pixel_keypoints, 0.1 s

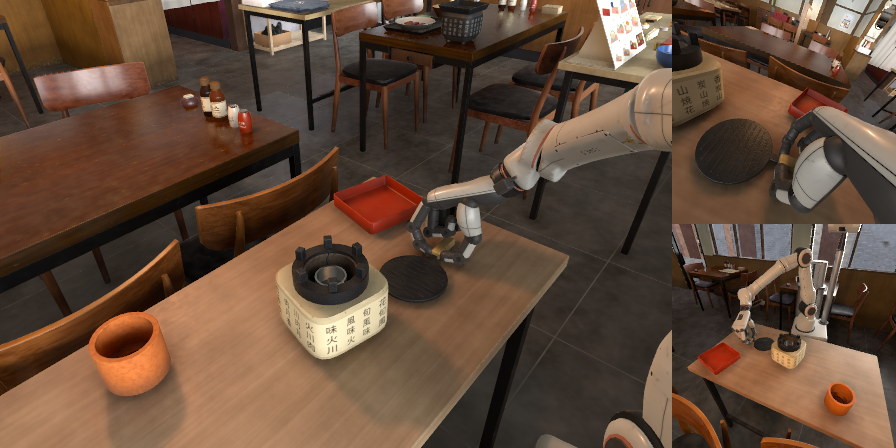R 199 67 920, -17 91 37, -72 -38 59, 5, tips 26 47 155, 31 82 157, 9 64 89, -14 62 79, -31 60 72. Camera 585, -3 -82 -57

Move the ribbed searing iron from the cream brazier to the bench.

R613465496602551502594545498t505520490i499482489m500500500r500500500l501500500
